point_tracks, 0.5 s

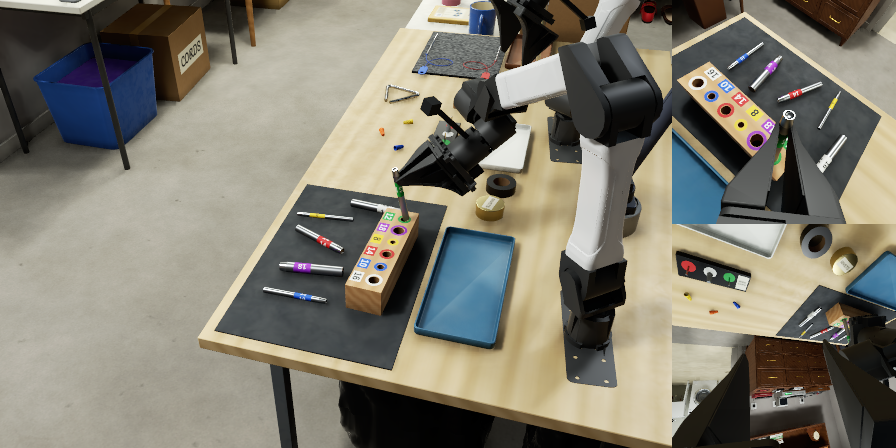R 342 -322 1315, -51 78 35, 32 56 -77, 75. L 111 -79 1177, -75 62 23, -24 -58 78, 11. Camera 790, -4 -80 -60
0: (555.3, -4.2, 1.273)
1: (503.1, 43.8, 1.352)
2: (529.0, 62.2, 1.279)
10: (456.8, 130.6, 1.150)
11: (397.6, 171.7, 1.189)
12: (403.3, 181.3, 1.165)

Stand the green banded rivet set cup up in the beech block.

10: (458.5, 135.7, 1.157)
11: (399.0, 176.4, 1.189)
12: (403.0, 182.9, 1.173)
